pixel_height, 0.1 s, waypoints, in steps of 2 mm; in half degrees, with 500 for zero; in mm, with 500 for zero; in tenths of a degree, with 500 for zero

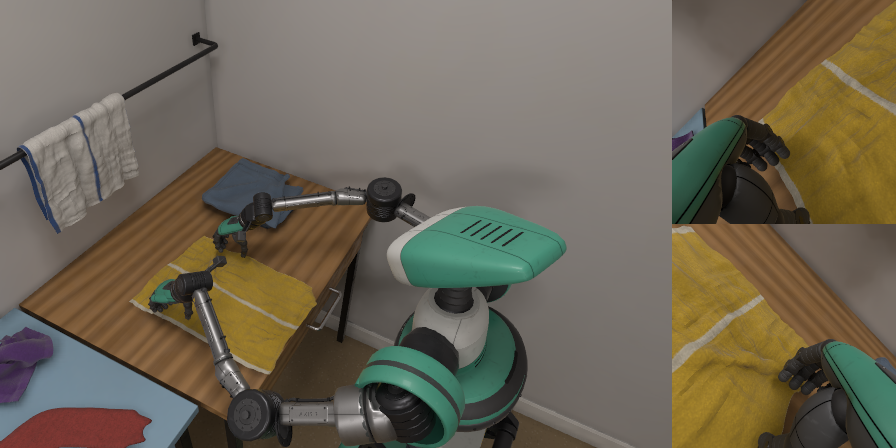R -219 1062 1009, 4 100 1, -95 3 31, 56, tips 15 11 124, 21 82 125, 4 82 125, -13 83 122, -28 84 109. L -327 1063 785, 0 100 0, 84 0 -54, 55, tips 15 -12 124, 21 -81 125, 4 -82 125, -12 -82 122, -27 -84 109. Base. Camera 1952, 6 67 74, 100 -9 0

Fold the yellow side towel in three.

R237248454500500502497t500503500i500500500m500500500r500497500l500497500 L182307454501500500495t500496500i500502500m500500500r500502500l500502500 B501500500
